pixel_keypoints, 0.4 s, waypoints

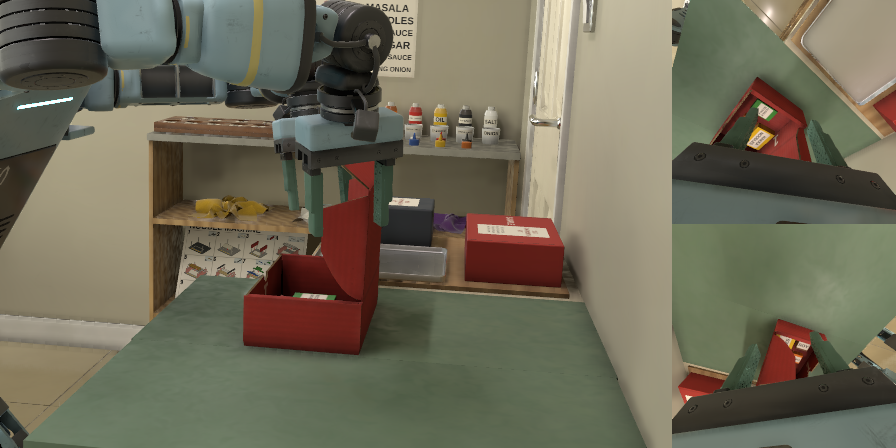R 15 -5 1064, 0 93 37, -91 15 -38, 70. L -24 -36 1376, 9 99 6, 94 -11 32, 69. Base. Camera 1192, 4 -98 -20

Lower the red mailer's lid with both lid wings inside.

L511323502543444483484446517 B500500500
